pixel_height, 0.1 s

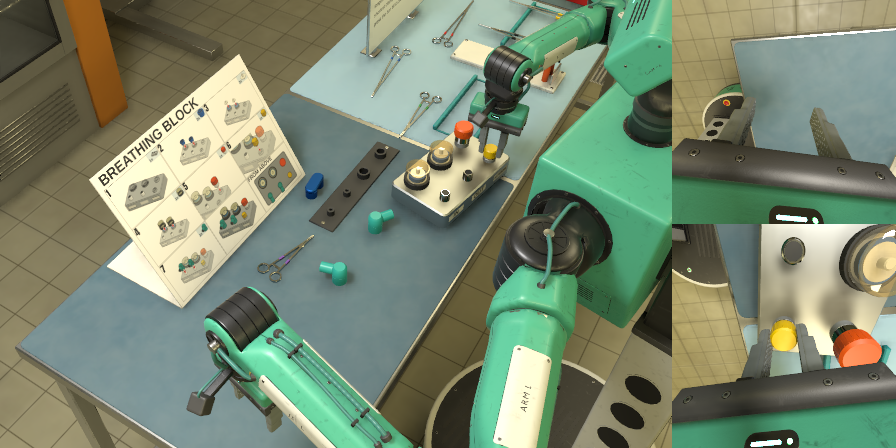R 329 1082 1180, 0 100 0, -90 0 44, 27. L -114 976 520, 1 100 0, -69 1 72, 62. Base. Camera 1158, 0 75 67, 100 0 0

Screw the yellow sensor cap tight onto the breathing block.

R490149072500500500514 B500500500
